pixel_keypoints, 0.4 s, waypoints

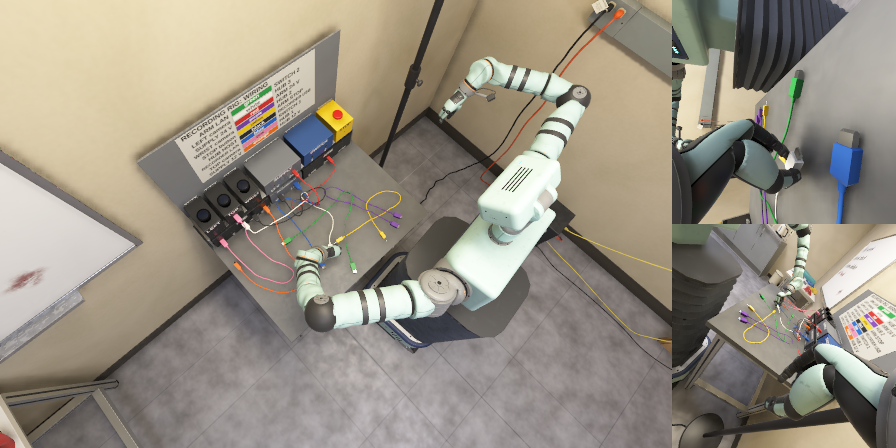R 408 -393 1309, -6 35 94, -84 49 -23, 13, tips 12 21 105, 13 57 105, 5 36 62. L -20 90 1329, -13 -17 98, -98 14 -10, 5, tips 13 -27 104, 15 -50 106, 5 -38 52. Base. Camera 1304, 6 -34 -94

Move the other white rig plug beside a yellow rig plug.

R620309500612338501603346499t500500500i500501500m500500500 L496548511490536510494535509t502493498i499507497m500500500 B500500500
